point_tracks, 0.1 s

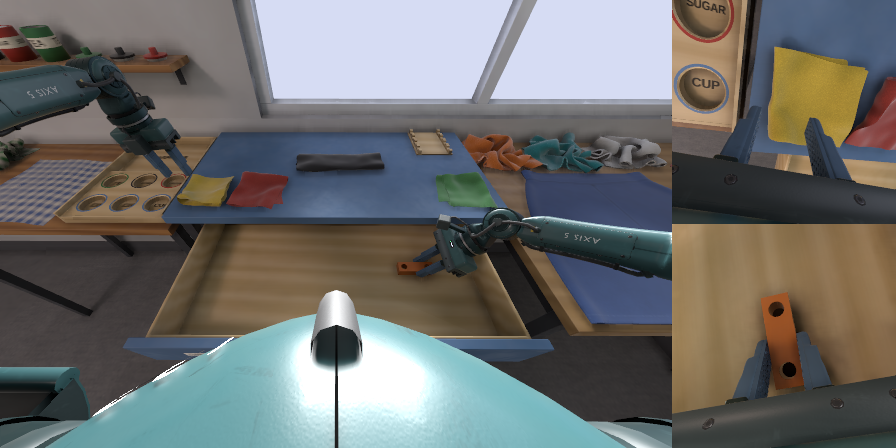R 219 111 581, -57 53 63, 1 -76 65, 27. L -404 -135 566, 12 61 78, 99 -5 -11, 46. Base. Head 0 49. Camera 1212, 0 -66 -75
0: (462.4, 243.8, 0.506)
1: (421.7, 273.9, 0.566)
2: (417.3, 257.7, 0.597)
10: (136.8, 124.4, 0.473)
11: (187.4, 168.7, 0.563)
12: (163.4, 170.8, 0.570)
base: (0.000, 0.000, 0.000)
head: (0.002, 0.851)

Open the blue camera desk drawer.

0: (462.4, 243.9, 0.506)
1: (422.8, 278.1, 0.558)
2: (416.3, 254.1, 0.604)
10: (138.8, 126.1, 0.476)
11: (188.7, 169.8, 0.566)
12: (164.9, 171.9, 0.574)
